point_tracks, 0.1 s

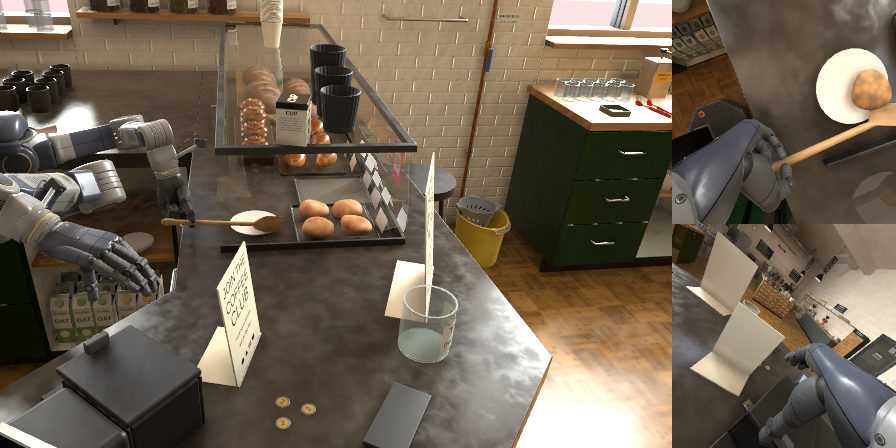R -345 104 909, 32 85 41, 93 -22 -28, 96, tips 15 -12 123, 21 106 124, 4 106 125, -13 107 122, -28 104 102. L -354 5 1397, 44 84 -31, 21 -43 -88, 1, tips 18 -35 107, 19 -56 108, 7 -45 62, -10 -43 55, -22 -42 50. Camera 750, 5 -87 -49
0: (83.3, 224.0, 0.859)
1: (91.9, 293.9, 0.925)
2: (151.5, 280.4, 0.893)
3: (0.015, -0.012, 0.123)
4: (0.021, 0.106, 0.124)
5: (0.004, 0.106, 0.125)
6: (-0.013, 0.107, 0.122)
7: (-0.028, 0.104, 0.102)
10: (175.0, 185.1, 1.435)
11: (191.9, 223.1, 1.388)
12: (192.0, 226.7, 1.406)
13: (0.018, -0.035, 0.107)
14: (0.019, -0.056, 0.108)
15: (0.007, -0.045, 0.062)
16: (-0.010, -0.043, 0.055)
17: (-0.022, -0.042, 0.050)

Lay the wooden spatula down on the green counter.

0: (83.3, 223.2, 0.859)
1: (91.9, 293.2, 0.925)
2: (151.5, 279.6, 0.892)
10: (175.9, 186.1, 1.441)
11: (192.8, 224.0, 1.395)
12: (192.9, 227.4, 1.413)
13: (0.019, -0.042, 0.104)
14: (0.021, -0.046, 0.101)
15: (0.007, -0.045, 0.063)
17: (-0.022, -0.042, 0.051)
